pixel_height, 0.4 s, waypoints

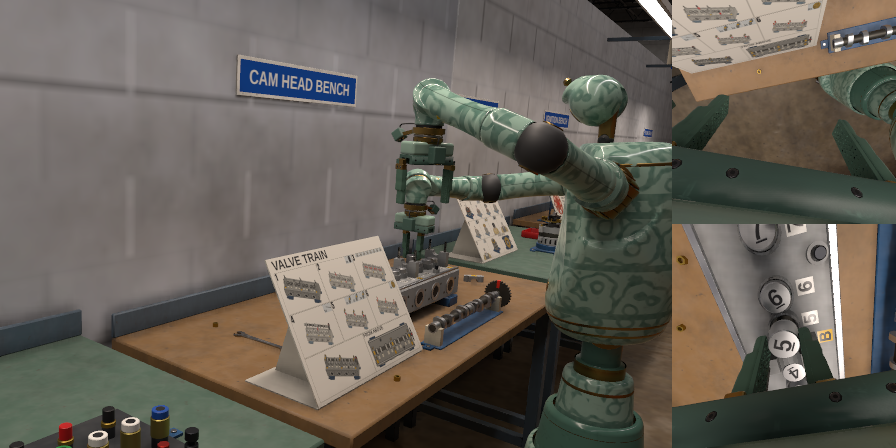R 247 367 1755, 0 100 0, 81 0 -58, 31. L 199 146 1310, 0 100 0, 87 0 49, 110. Base. Camera 534, 1 16 99, 100 -6 0

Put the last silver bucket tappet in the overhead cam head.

R410261146500500500469 L422197388 B500500500
